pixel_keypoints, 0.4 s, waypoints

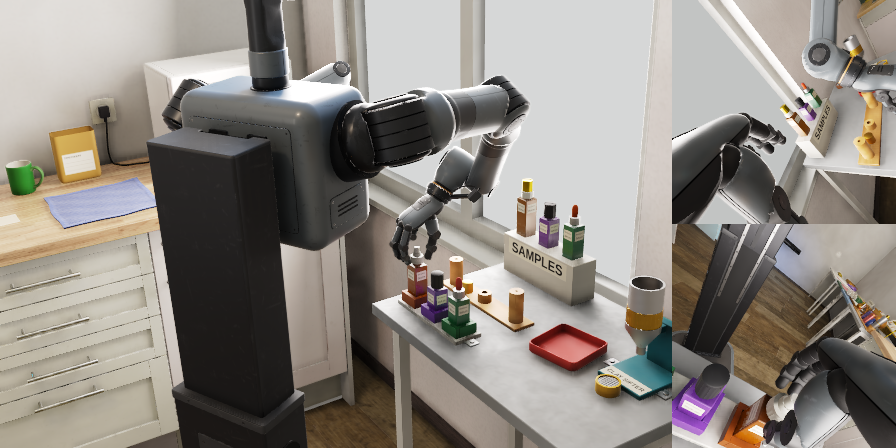R 183 71 1818, 2 93 37, -93 15 -32, 38, tips 17 20 123, 26 74 124, 6 74 124, -13 40 67. L 138 -175 2011, 31 91 28, -89 18 41, 96, tips 17 13 122, 29 -106 123, 6 -107 125, -18 -107 121. Camera 898, -6 -92 -38

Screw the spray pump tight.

R579470501591540503567548499t500500500i500500500m500499500r500500500 L539327500
